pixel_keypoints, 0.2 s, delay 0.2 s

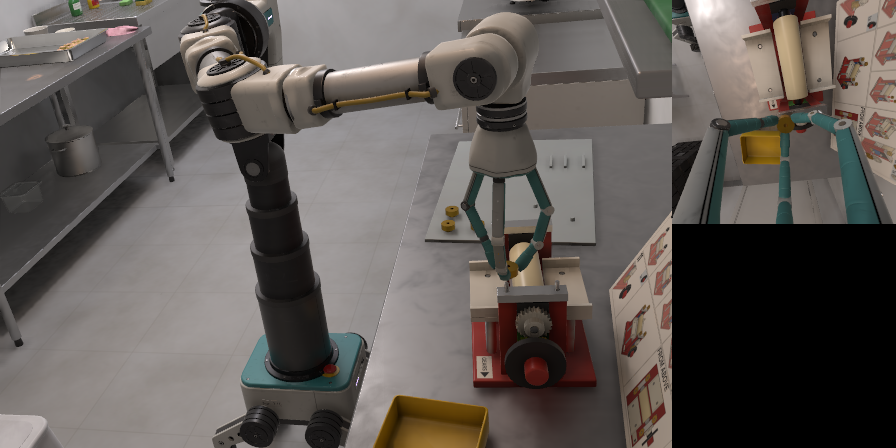R 227 56 984, 13 88 46, 64 28 -71, 21, tips 0 -15 198, 17 8 200, -13 9 199. Base. Camera 727, -13 -88 -46

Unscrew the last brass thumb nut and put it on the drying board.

R663374557660486549671497558t500514495i476488490m521491492 B500500500
